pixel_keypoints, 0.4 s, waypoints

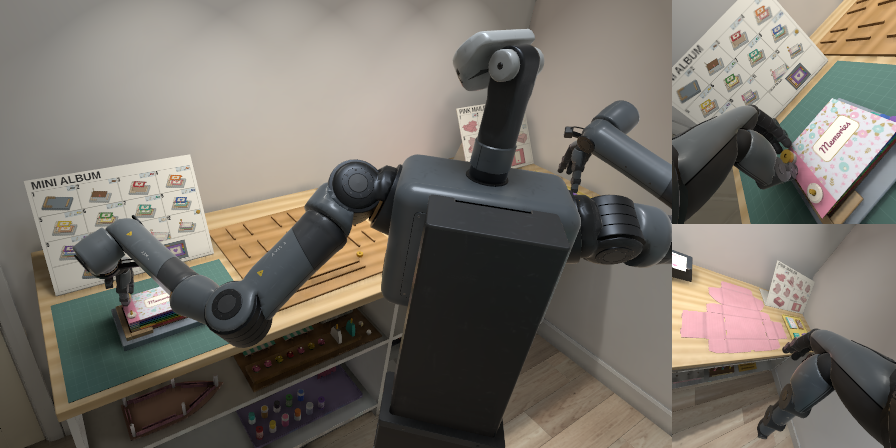R 617 -121 1246, -7 85 52, 21 -50 84, 96, tips 17 -13 122, 29 106 123, 6 107 125, -18 107 121. L -498 167 1120, -6 86 51, 31 51 -81, 25, tips 17 -26 124, 25 -67 125, 6 -67 125, -13 -40 67. Base. Camera 847, 7 -85 -52

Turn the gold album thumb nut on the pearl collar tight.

R747366501736444501727417501 L282540501299606511282597492t500500500i500499500m500501500r500500499 B500500500
